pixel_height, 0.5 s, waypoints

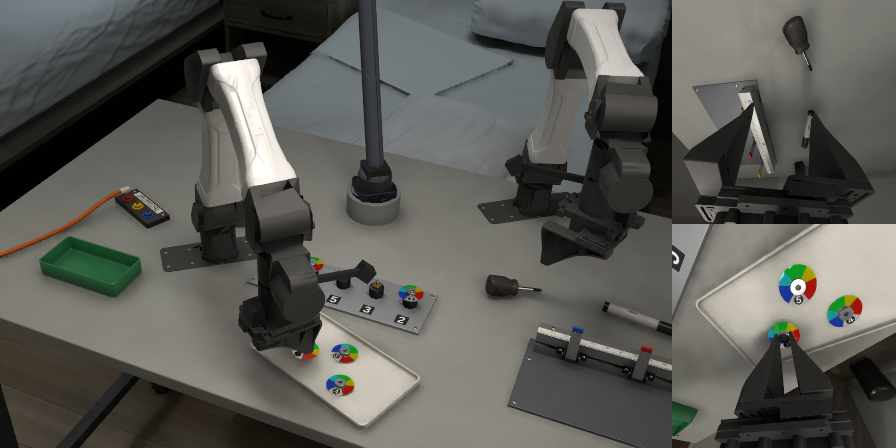R -20 832 881, 0 100 1, 53 1 -85, 15. L 355 722 986, -1 100 -1, 66 2 75, 75. Camera 861, 2 57 82, 100 -3 0

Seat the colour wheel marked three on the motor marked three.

R360278072497446503490 L558246139500500500500
